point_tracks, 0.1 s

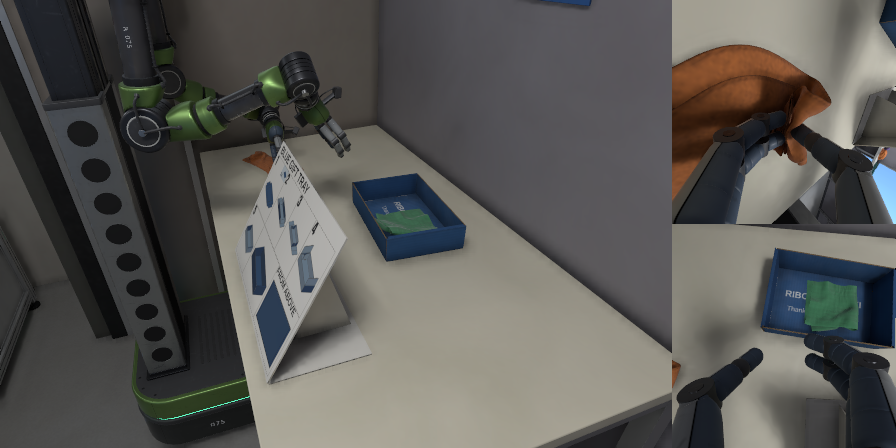R 3 -198 1110, 50 64 58, 45 39 -81, 42, tips 0 -30 145, 12 29 147, -12 29 146. L -177 -189 1426, 21 97 -11, 20 -16 -97, 4, tips 0 16 145, 12 -6 148, -12 -5 147. Base. Camera 625, -4 -85 -53
0: (310.9, 107.9, 1.040)
1: (330.9, 142.3, 1.135)
2: (341.8, 148.3, 1.085)
3: (0.000, -0.030, 0.145)
4: (0.012, 0.029, 0.147)
5: (-0.012, 0.029, 0.146)
10: (273.4, 130.3, 1.439)
11: (281.0, 164.0, 1.414)
12: (280.4, 166.1, 1.437)
13: (0.000, 0.016, 0.145)
14: (0.012, -0.006, 0.148)
15: (-0.012, -0.005, 0.147)
base: (0.000, 0.000, 0.000)

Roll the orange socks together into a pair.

0: (310.9, 107.9, 1.040)
1: (330.8, 142.3, 1.135)
2: (341.9, 148.3, 1.085)
3: (0.000, -0.031, 0.146)
5: (-0.012, 0.030, 0.147)
10: (273.4, 130.2, 1.439)
11: (281.0, 164.1, 1.415)
12: (280.5, 165.9, 1.435)
13: (0.000, -0.001, 0.139)
14: (0.012, 0.008, 0.141)
15: (-0.012, 0.007, 0.141)
